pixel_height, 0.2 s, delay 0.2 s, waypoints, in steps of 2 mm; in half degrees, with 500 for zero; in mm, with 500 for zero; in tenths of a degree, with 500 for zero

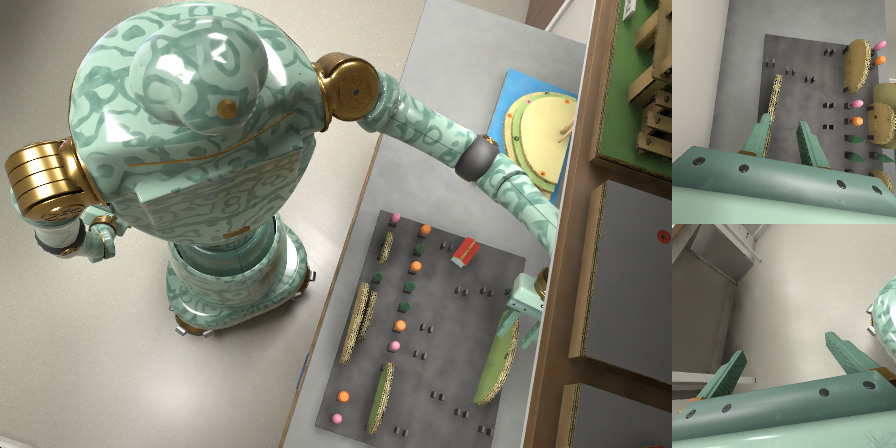R -477 1455 589, -11 53 84, 86 47 -19, 110. L 439 947 146, -21 86 -46, -90 1 43, 37. Base. Camera 1945, 11 93 35, 99 -11 0

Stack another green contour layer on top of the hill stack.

R111198245 L514334499 B524506498
